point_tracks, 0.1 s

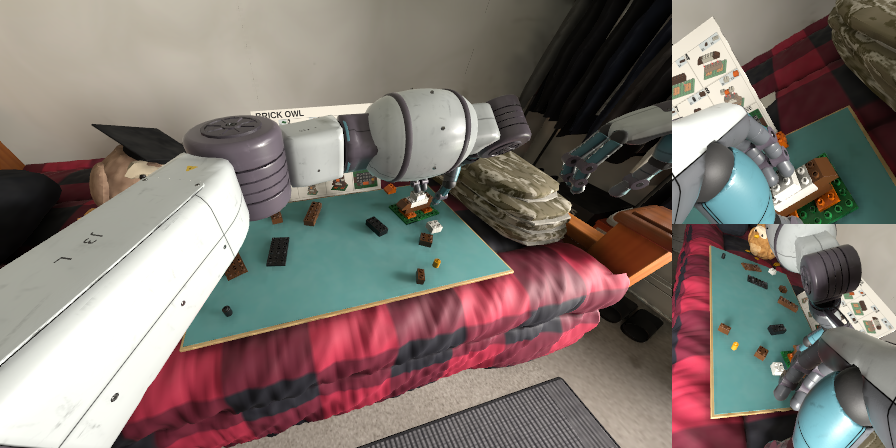R 512 -77 436, 0 74 67, -94 -23 26, 45, tips 21 25 153, 34 91 155, 9 91 155. L 267 -92 645, 0 73 68, 41 62 -67, 44, tips 21 -26 153, 33 -90 154, 9 -90 154. Camera 482, 0 -74 -68
0: (657.1, 118.6, 0.356)
1: (619.3, 186.8, 0.428)
2: (577.5, 180.5, 0.445)
3: (0.021, 0.025, 0.153)
4: (0.034, 0.091, 0.155)
5: (0.009, 0.091, 0.155)
10: (441.2, 151.6, 0.562)
11: (435.5, 197.2, 0.623)
12: (420.3, 185.5, 0.666)
13: (0.021, -0.026, 0.153)
14: (0.033, -0.090, 0.154)
15: (0.009, -0.090, 0.154)

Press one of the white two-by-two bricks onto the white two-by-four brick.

0: (656.1, 119.0, 0.357)
1: (618.8, 186.9, 0.429)
2: (576.8, 180.6, 0.446)
5: (0.009, 0.092, 0.155)
10: (439.4, 156.3, 0.572)
11: (434.2, 200.9, 0.632)
12: (419.3, 189.3, 0.675)
14: (0.034, -0.090, 0.155)
15: (0.009, -0.090, 0.155)
